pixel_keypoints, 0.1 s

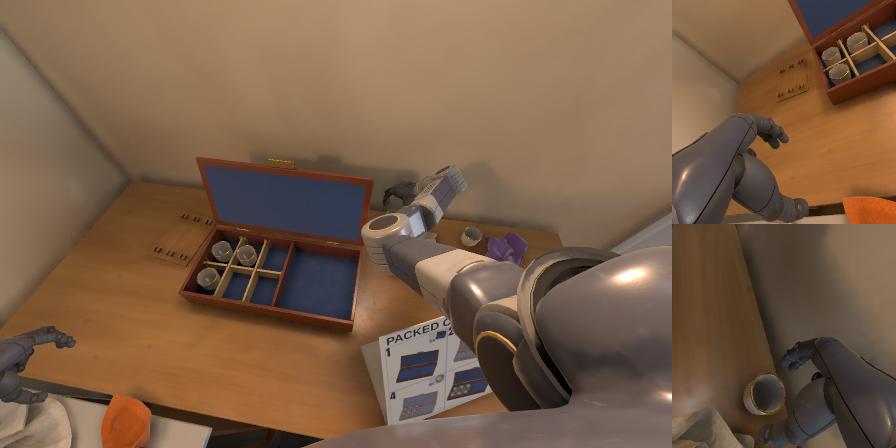R 207 -48 886, 0 60 80, -64 -62 46, 77, tips 15 1 124, 24 93 126, 7 93 126, -10 40 66, -21 40 59. L -529 269 486, 0 60 80, 13 79 -59, 72, tips 15 -3 124, 24 -90 126, 7 -91 125, -10 -40 66, -21 -39 59. Base. Head -19 53. Camera 1553, 0 -60 -80

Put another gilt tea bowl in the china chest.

R566439507569488509550465503t500500500i500501500m500500500r500500500l500500500 L150695500205755503228676497t500500500i500501500m500500500r500500500l500500500 B500500500
